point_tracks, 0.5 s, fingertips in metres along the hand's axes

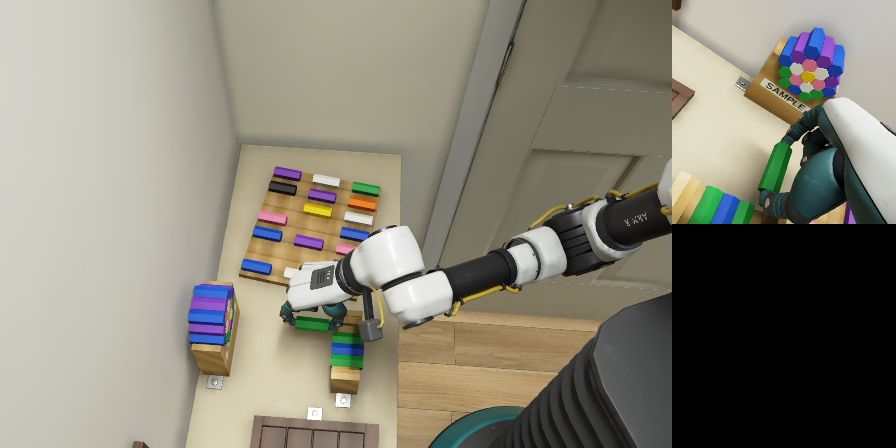R -38 155 1007, -4 57 82, -99 -11 2, 32, tips 15 14 124, 15 78 125, 6 45 65, -10 41 58, -22 41 52. Camera 1040, 2 -53 -85
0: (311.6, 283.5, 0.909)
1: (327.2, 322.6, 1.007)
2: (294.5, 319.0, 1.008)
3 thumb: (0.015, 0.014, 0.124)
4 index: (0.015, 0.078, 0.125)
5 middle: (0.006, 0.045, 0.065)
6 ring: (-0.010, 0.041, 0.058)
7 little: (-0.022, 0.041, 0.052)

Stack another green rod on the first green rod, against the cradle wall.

0: (351.6, 319.4, 0.885)
1: (359.0, 355.3, 0.982)
2: (335.3, 353.5, 0.983)
3 thumb: (0.016, 0.022, 0.123)
4 index: (0.016, 0.070, 0.125)
5 middle: (0.006, 0.045, 0.064)
6 ring: (-0.010, 0.043, 0.057)
7 little: (-0.021, 0.041, 0.052)
